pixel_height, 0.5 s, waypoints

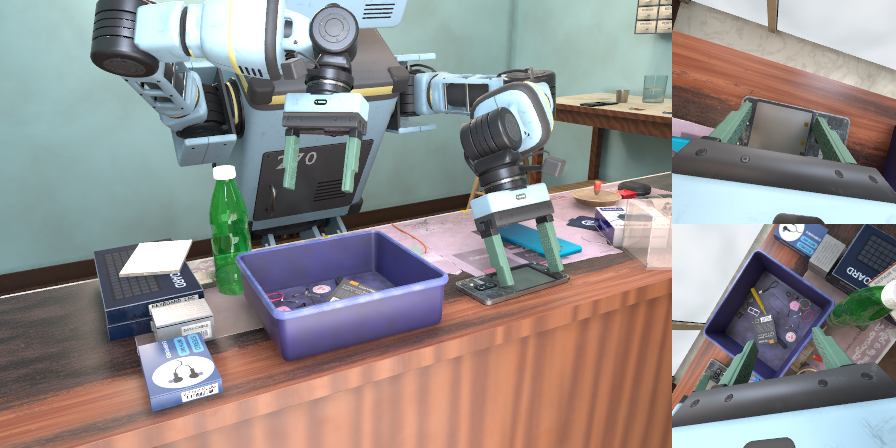R -33 198 786, -14 90 -40, -94 0 34, 76. L 271 343 783, 21 88 -41, -89 0 -46, 86. Camera 366, -1 31 95, 100 4 0

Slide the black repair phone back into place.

R318181167500500500500 L537274016501485500499
